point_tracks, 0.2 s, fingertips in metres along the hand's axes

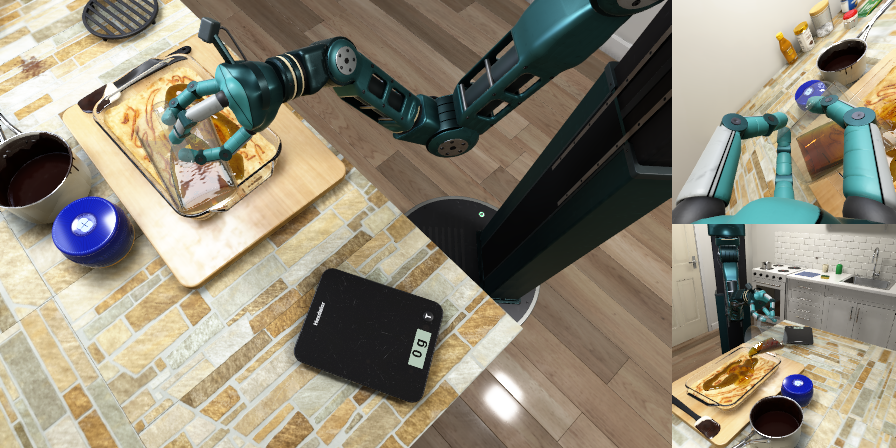R -217 -118 593, -87 46 16, 11 -13 99, 28, tips 0 -4 146, 34 19 153, -20 12 154. Camera 751, -1 -41 -91
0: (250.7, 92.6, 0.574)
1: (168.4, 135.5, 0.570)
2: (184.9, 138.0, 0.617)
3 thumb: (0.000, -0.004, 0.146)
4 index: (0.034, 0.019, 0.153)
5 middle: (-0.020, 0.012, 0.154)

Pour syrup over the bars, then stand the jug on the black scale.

0: (248.9, 101.3, 0.567)
1: (168.3, 145.0, 0.570)
2: (180.0, 146.2, 0.603)
3 thumb: (0.000, 0.013, 0.134)
4 index: (0.026, 0.015, 0.151)
5 middle: (-0.006, 0.003, 0.147)
